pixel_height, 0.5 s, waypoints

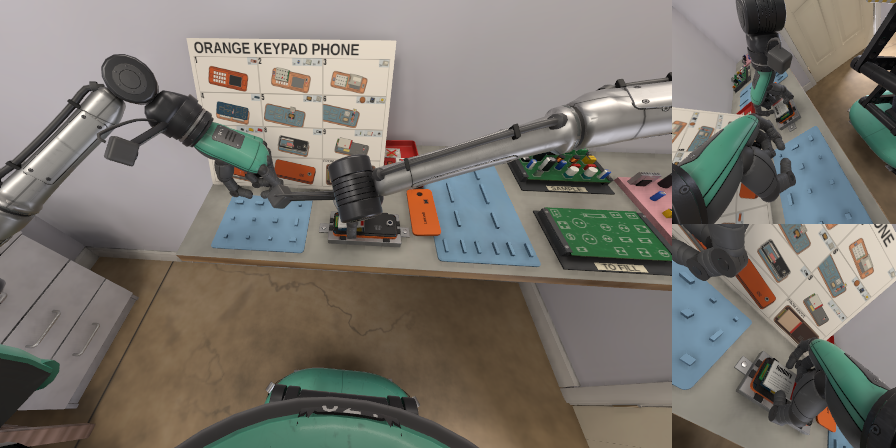R 29 394 302, 10 100 1, 4 -1 100, 23, tips 17 20 107, 17 72 108, 6 44 63, -10 43 56, -22 41 51. L -146 328 304, 0 100 1, -100 0 1, 5, tips 18 -33 107, 18 -62 108, 6 -43 74, -10 -40 66, -21 -39 59. Base. Head 5 46. Camera 427, -1 80 59, 100 1 0

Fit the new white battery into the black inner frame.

R351220029500503509485t499506498i501493498m500501500r500500500l501499501 L258197099500500500501t500501500i500500500m500500500r500500500l499500500 B500500500
